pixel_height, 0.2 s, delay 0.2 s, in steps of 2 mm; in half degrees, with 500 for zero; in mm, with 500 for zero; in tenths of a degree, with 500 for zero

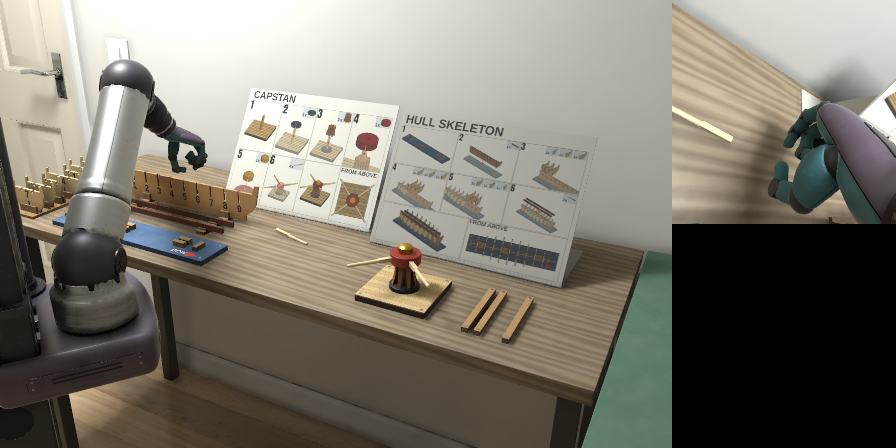R -382 576 1672, 7 99 -8, 75 0 66, 9, tips 17 30 106, 18 64 108, 6 44 74, -10 40 66, -21 39 60. Base. Camera 1439, 0 40 92, 100 1 0

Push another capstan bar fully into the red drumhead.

R177176414498490499501i500500500m500500500r500500499l500500500 B500500500
